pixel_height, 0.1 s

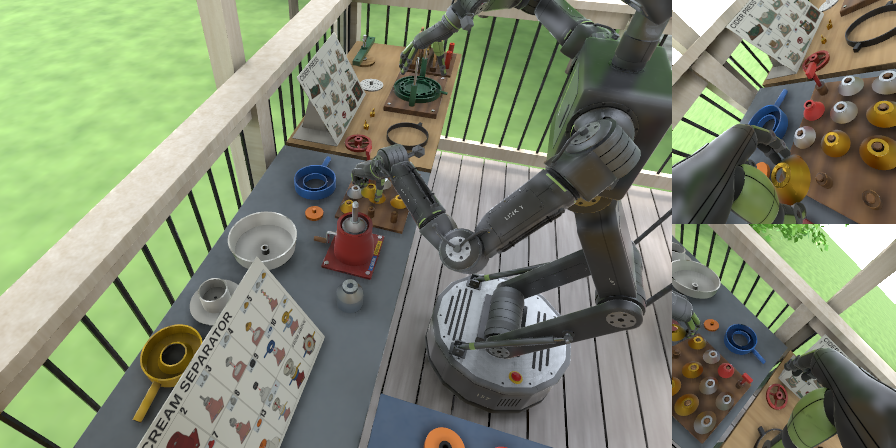R 254 573 1179, 1 100 -1, -99 1 14, 96, tips 15 -12 123, 21 106 124, 4 106 125, -13 107 122, -28 104 102. L 96 826 934, 0 100 1, 49 1 -87, 56, tips 15 -12 124, 24 -82 125, 6 -82 125, -10 -40 65, -22 -39 58. Base. Camera 964, -1 72 69, 100 1 0

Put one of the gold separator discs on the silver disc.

R422070391500500500500 L366183194499490500498t500498500i500501500m500501500r500500501l501500501
